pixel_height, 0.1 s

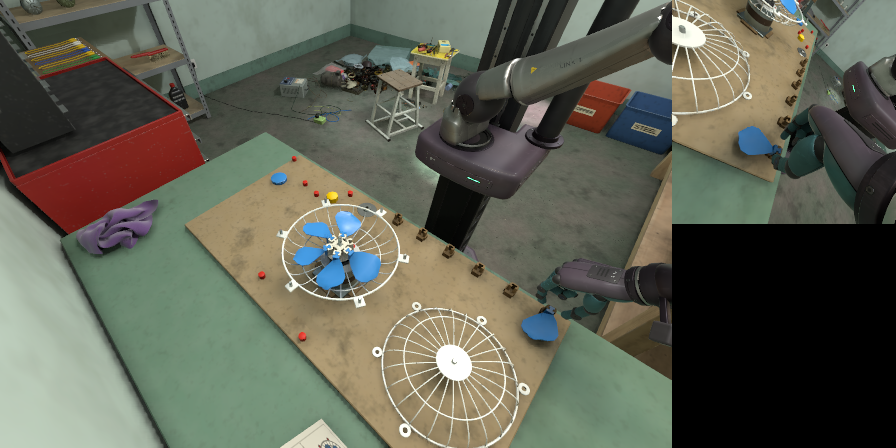R 405 559 263, 0 100 -1, -68 0 73, 16, tips 15 25 124, 15 69 125, 6 43 74, -10 41 66, -22 39 59. Base. Camera 626, -2 76 65, 100 3 0

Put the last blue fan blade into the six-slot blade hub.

R552306060500501500500t500500500i500500500m500500500r500500500l500500500 B500500500
